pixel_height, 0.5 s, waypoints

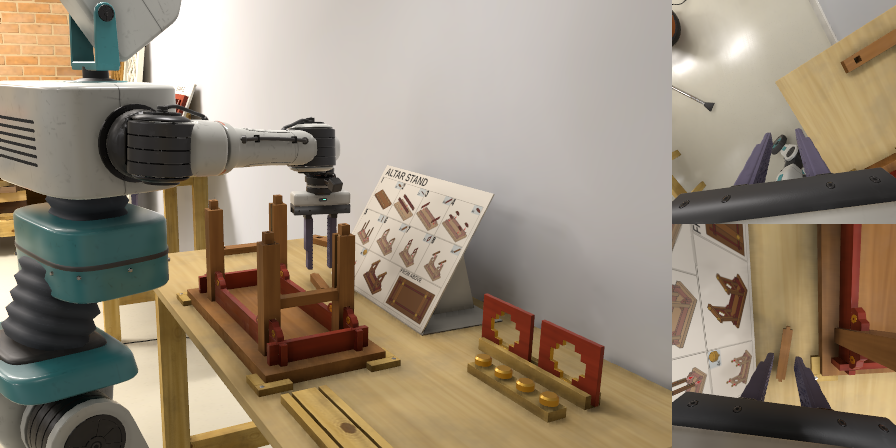R -32 434 1485, 0 100 0, -96 0 -26, 38. L -516 335 1612, 0 100 0, 100 0 7, 43. Base. Camera 494, 0 22 97, 100 -1 0

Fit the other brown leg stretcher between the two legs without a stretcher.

R319280016500500499500 L123206159 B500500500
